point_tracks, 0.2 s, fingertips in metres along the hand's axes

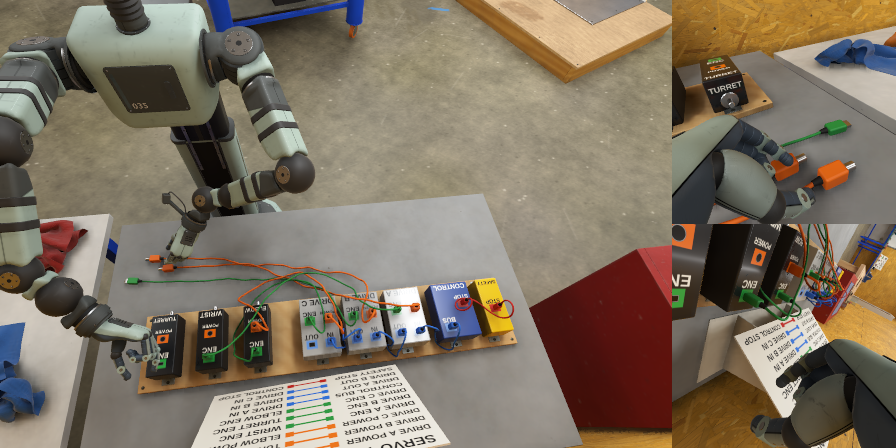R -383 286 692, 20 98 2, 92 -20 34, 20, tips 12 16 104, 12 62 105, 5 36 62, -8 34 55. L -470 84 988, -70 38 60, -6 -88 48, 16, tips 13 -19 104, 12 -59 106, 6 -36 63, -9 -34 56. Base. Camera 1778, 4 -49 -87
0: (126.5, 309.5, 0.690)
1: (127.9, 372.7, 0.685)
2: (150.8, 365.8, 0.699)
3 thumb: (0.012, 0.016, 0.104)
4 index: (0.012, 0.062, 0.105)
5 middle: (0.005, 0.036, 0.062)
6 ring: (-0.008, 0.034, 0.055)
10: (186.0, 237.7, 0.916)
11: (167.9, 247.2, 0.997)
12: (165.8, 258.9, 0.980)
13 thumb: (0.013, -0.019, 0.104)
14 index: (0.012, -0.059, 0.106)
15 middle: (0.006, -0.036, 0.063)
16 ring: (-0.009, -0.034, 0.056)
base: (0.000, 0.000, 0.000)

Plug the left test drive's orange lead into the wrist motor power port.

0: (126.6, 309.5, 0.690)
1: (128.1, 372.7, 0.685)
2: (150.8, 365.8, 0.699)
4 index: (0.012, 0.062, 0.106)
5 middle: (0.005, 0.037, 0.062)
10: (181.7, 238.5, 0.918)
11: (163.9, 247.8, 0.999)
12: (161.7, 259.5, 0.982)
13 thumb: (0.012, -0.020, 0.104)
